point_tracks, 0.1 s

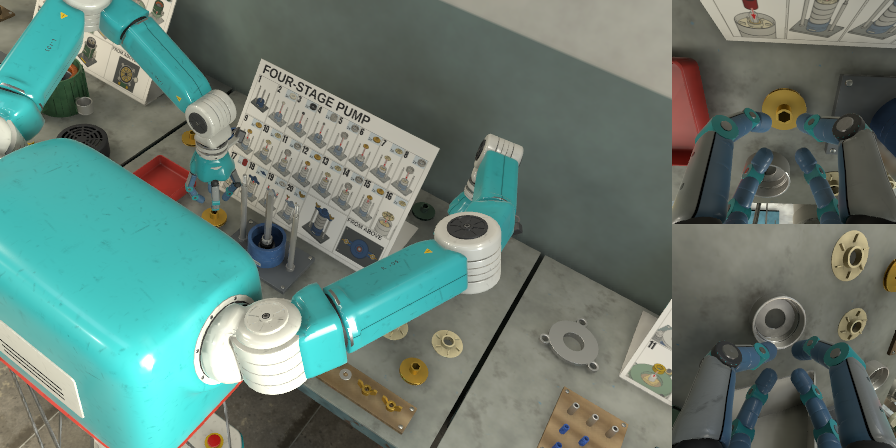R 226 53 1227, -32 81 49, -91 -12 -38, 22, tips 0 -18 123, 18 0 123, 0 18 123, -18 0 123. L -251 -56 1275, -13 66 74, 96 -10 25, 33, tips 0 23 123, 23 0 123, 0 -23 123, -23 0 123. Base. Camera 1004, 13 -67 -74
0: (475.4, 199.4, 1.169)
1: (458.5, 251.2, 1.235)
2: (440.5, 249.0, 1.219)
3: (0.000, -0.018, 0.123)
4: (0.018, 0.000, 0.123)
5: (0.000, 0.018, 0.123)
6: (-0.018, 0.000, 0.123)
10: (211.2, 151.9, 1.186)
11: (225.5, 194.6, 1.282)
12: (199.1, 196.9, 1.268)
13: (0.000, 0.023, 0.123)
14: (0.023, 0.000, 0.123)
15: (0.000, -0.023, 0.123)
16: (-0.023, 0.000, 0.123)
base: (0.000, 0.000, 0.000)

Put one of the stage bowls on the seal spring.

0: (479.3, 205.1, 1.190)
1: (462.9, 255.9, 1.256)
2: (445.1, 253.8, 1.240)
6: (-0.019, 0.000, 0.123)
10: (211.0, 151.9, 1.186)
11: (225.2, 194.7, 1.281)
12: (199.1, 196.9, 1.268)
13: (0.000, 0.024, 0.123)
